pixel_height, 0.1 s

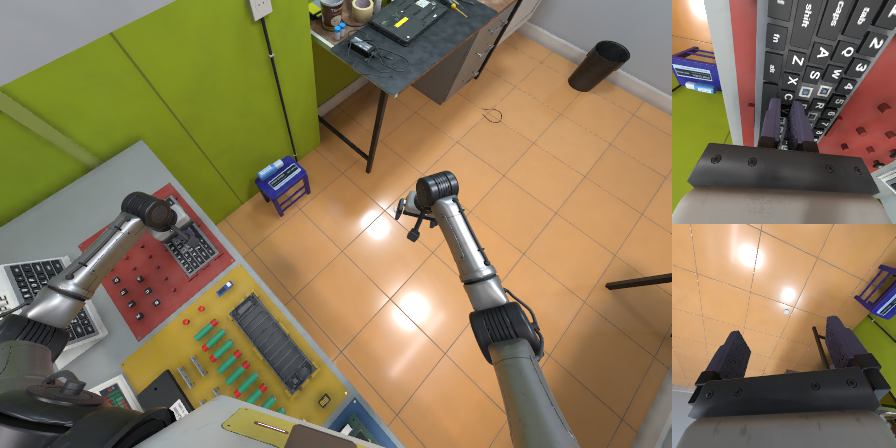R 239 713 300, 0 100 0, -97 0 26, 94. L -461 746 260, 0 100 0, -72 0 -70, 12. Camera 772, 0 93 36, 100 0 0

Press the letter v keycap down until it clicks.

R415216058 L184232028500500500488
